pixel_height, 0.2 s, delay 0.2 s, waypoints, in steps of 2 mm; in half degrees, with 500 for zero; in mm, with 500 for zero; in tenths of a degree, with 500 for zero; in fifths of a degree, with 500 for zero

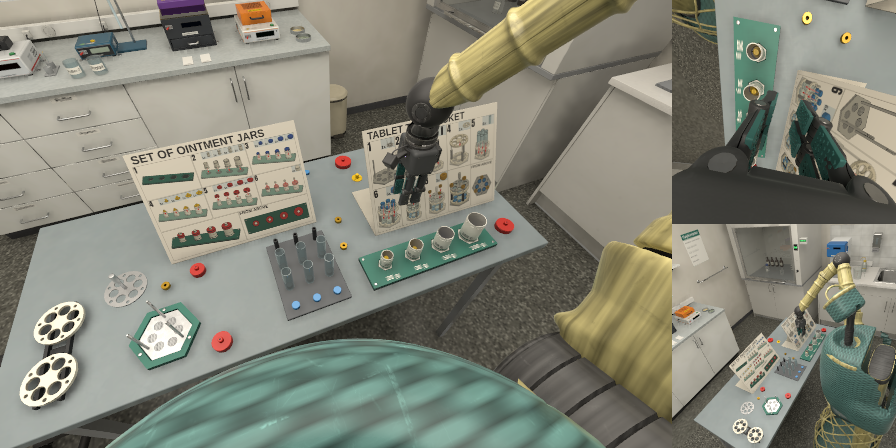R 172 524 519, 0 100 0, -23 0 97, 28. Base. Head -20 51. Camera 1602, 0 78 62, 100 0 0

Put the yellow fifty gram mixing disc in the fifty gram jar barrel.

R395149573500511500500 B500500500 E501500
